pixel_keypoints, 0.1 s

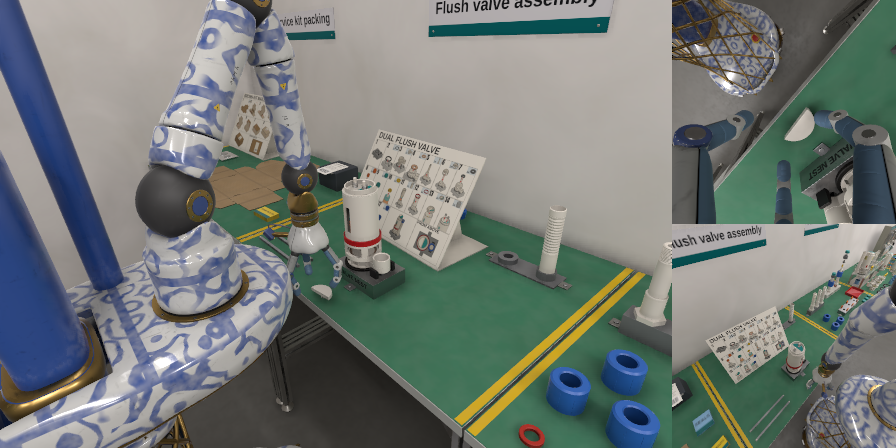R -53 129 929, 8 90 44, 70 -36 61, 78, tips 0 -47 147, 41 23 147, -41 23 147. Base. Camera 593, -8 -89 -45

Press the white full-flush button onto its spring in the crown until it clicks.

R470517503459602501492570505i499499500m500500500 B500500500
